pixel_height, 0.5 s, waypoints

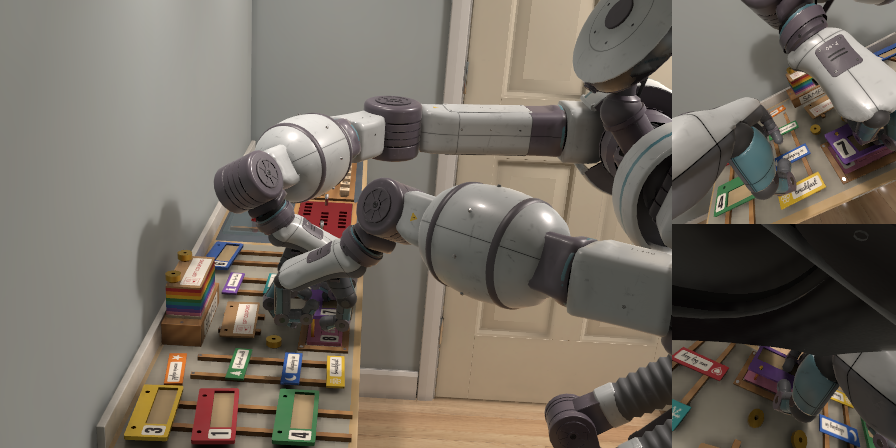R -4 625 1302, -1 99 12, 100 2 -7, 7, tips 25 38 134, 27 74 135, 9 56 78. L -15 602 1156, 0 99 14, 100 0 -4, 16, tips 24 -32 133, 26 -84 135, 8 -54 92. Base. Camera 681, 2 35 94, 100 -4 0

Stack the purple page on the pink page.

R316321016500500500493t501506497i500495497m500500500 L308329078500500500501t500500501i500500500m500500499
